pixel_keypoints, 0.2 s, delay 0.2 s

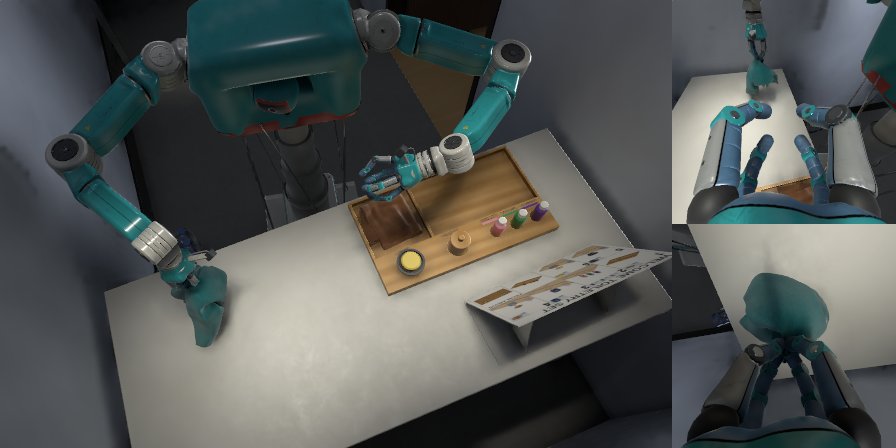R -365 136 1221, 6 45 89, -55 76 -34, 5, tips 0 -8 125, 10 0 125, 0 11 125, -10 0 125. L 76 -95 1170, -92 30 27, -37 -88 -30, 40, tips 0 27 123, 27 0 123, 0 -26 123, -26 0 123. Base. Camera 1355, -6 -44 -90

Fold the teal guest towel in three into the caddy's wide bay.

R332531456354558458347565462t500523485i473500481m500471480r528500480 L574415497522424496529455495i500500500m500500500r499500500 B500500500
